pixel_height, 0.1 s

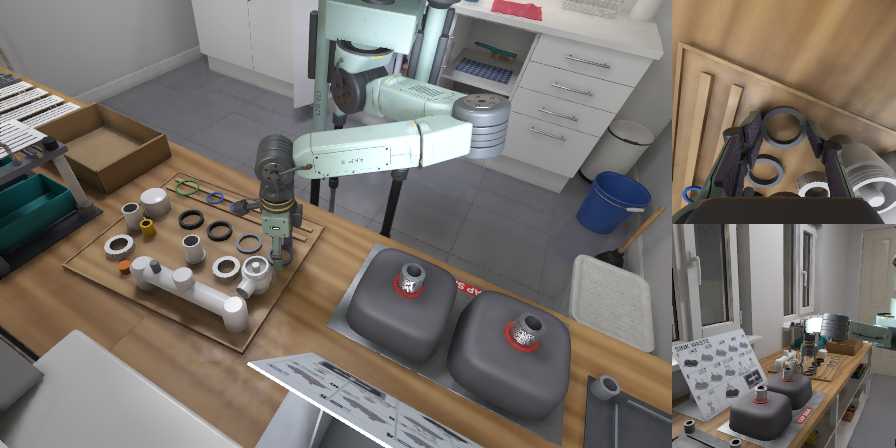R -76 632 519, 0 100 0, -3 0 -100, 56. Base. Camera 659, 5 72 69, 100 -7 0

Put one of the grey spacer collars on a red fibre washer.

R280247040500500500494 B500500500
